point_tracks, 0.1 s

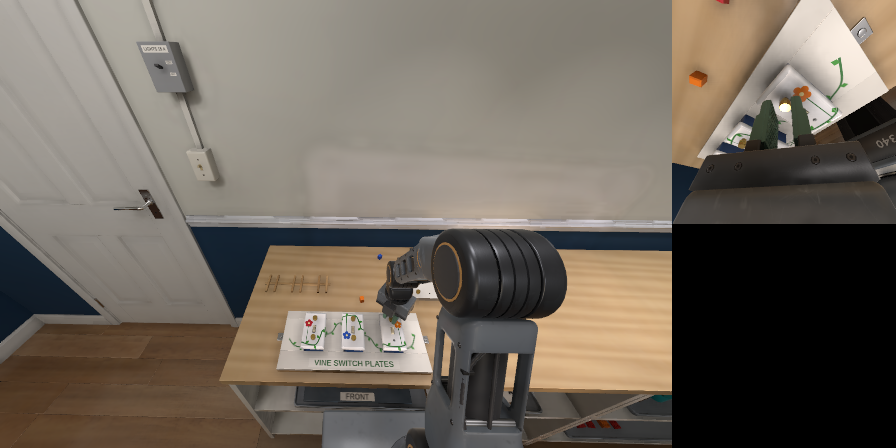R 173 281 694, 0 80 60, 76 39 -52, 20. Base. Camera 730, 0 -80 -60
0: (397.1, 289.7, 0.622)
1: (385.2, 310.0, 0.704)
2: (396.6, 317.6, 0.684)
base: (0.000, 0.000, 0.000)

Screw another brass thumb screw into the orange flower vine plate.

0: (397.2, 289.7, 0.622)
1: (384.4, 312.5, 0.697)
2: (397.4, 315.0, 0.690)
